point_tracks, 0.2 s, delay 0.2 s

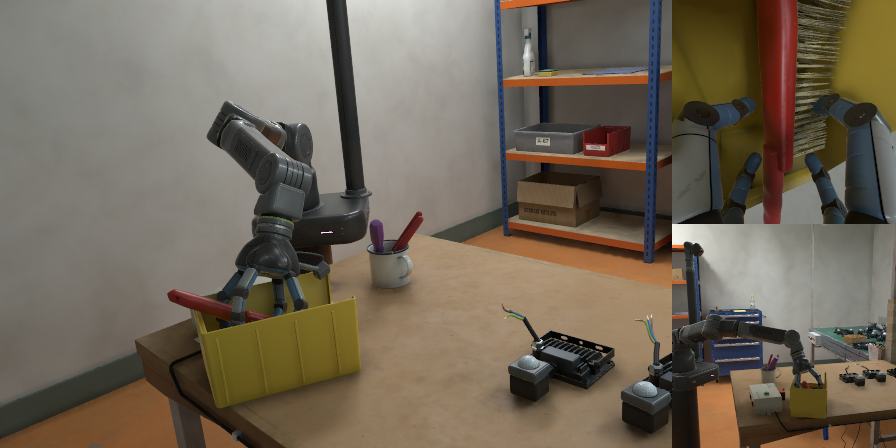R -124 166 993, -15 96 -24, -34 -28 -90, 89, tips 0 -54 146, 52 -1 146, -1 51 146, -52 -1 146. Camera 500, -11 -96 -28
0: (268.8, 254.8, 1.022)
1: (270.4, 333.7, 1.042)
2: (238.5, 324.7, 0.944)
3: (0.000, -0.054, 0.146)
4: (0.052, -0.001, 0.146)
5: (-0.001, 0.051, 0.146)
6: (-0.052, -0.001, 0.146)

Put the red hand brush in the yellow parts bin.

0: (268.6, 254.2, 1.022)
1: (271.2, 333.4, 1.044)
2: (237.5, 324.0, 0.941)
3: (0.000, -0.056, 0.146)
4: (0.056, -0.001, 0.146)
5: (0.000, 0.056, 0.146)
6: (-0.055, 0.000, 0.146)
